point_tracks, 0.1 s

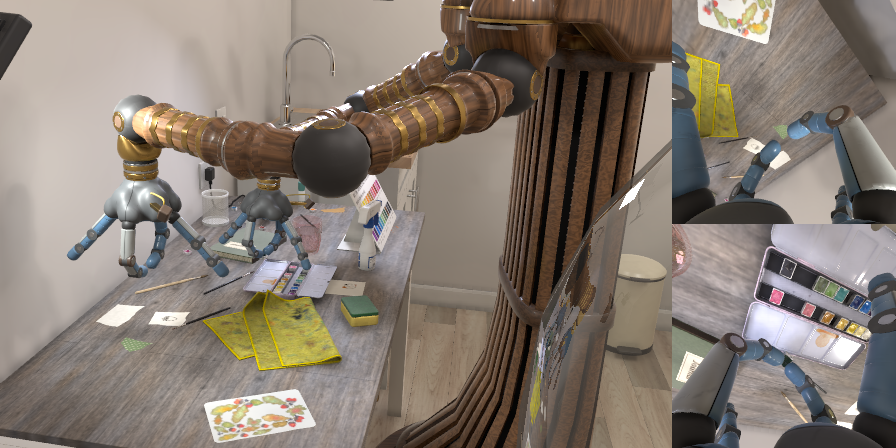R -188 82 1887, -10 96 26, -55 17 -82, 9, tips 0 -14 163, 137 0 165, 0 15 163, -137 0 165. L -347 86 1344, -3 94 33, -21 32 -93, 20, tips 0 20 163, 146 0 157, 0 -20 163, -146 0 157. Base. Camera 749, 3 -95 -33
0: (265.5, 209.7, 1.855)
1: (265.6, 253.5, 1.899)
2: (258.5, 255.8, 1.875)
3: (0.000, -0.014, 0.163)
4: (0.137, 0.000, 0.165)
5: (0.000, 0.015, 0.163)
6: (-0.137, 0.000, 0.165)
10: (142.4, 207.9, 1.304)
11: (141.2, 274.2, 1.325)
12: (151.0, 265.9, 1.363)
13: (0.000, 0.020, 0.163)
14: (0.146, 0.000, 0.157)
15: (0.000, -0.020, 0.163)
16: (-0.146, 0.000, 0.157)
base: (0.000, 0.000, 0.000)

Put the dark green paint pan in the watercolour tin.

0: (284.1, 212.3, 1.855)
1: (283.0, 256.5, 1.895)
2: (279.0, 258.9, 1.871)
3: (0.000, -0.013, 0.162)
5: (0.000, 0.013, 0.162)
6: (-0.140, 0.000, 0.163)
10: (142.6, 207.9, 1.304)
11: (141.4, 274.2, 1.325)
12: (151.1, 265.9, 1.363)
